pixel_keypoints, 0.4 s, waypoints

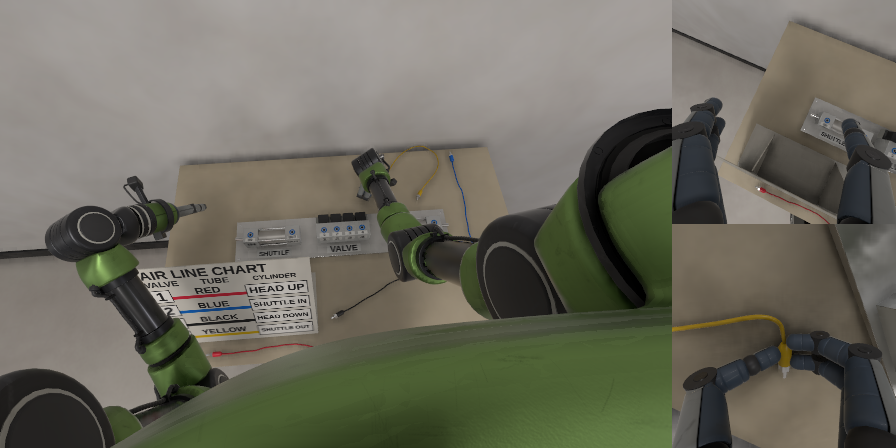R 110 -111 1101, -5 48 87, -44 78 -46, 6, tips 0 -12 128, 12 11 130, -12 12 130. L -382 -14 711, -27 -2 96, 91 -34 25, 126, tips 0 75 145, 12 -74 147, -12 -74 147. Base. Head -19 67. Camera 1822, 0 -40 -92

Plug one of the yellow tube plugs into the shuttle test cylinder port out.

R537410475531445470528449473t500503499i500496498m500496499 L317490500 B500500500
